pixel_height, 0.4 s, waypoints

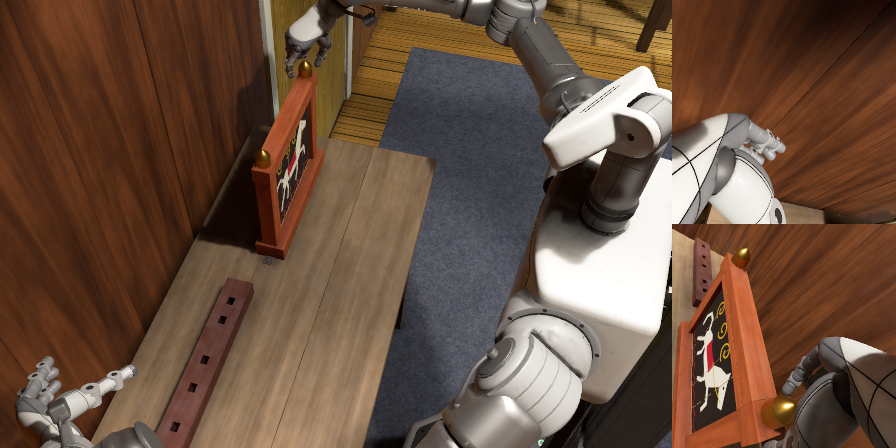R -68 991 1265, -11 99 14, -85 -2 -53, 35, tips 13 15 134, 16 87 135, 7 46 77, -11 44 68. L -325 817 419, 25 40 88, 95 -29 -13, 104, tips 9 10 133, 25 -112 135, 7 -113 135, -11 -113 131. Base. Camera 1305, 0 78 63, 100 0 0

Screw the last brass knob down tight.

R304067314485500488502t499499500i500501500m500501503r500499503 L085369488500500500500t500500500i500500500m500500500 B500500500
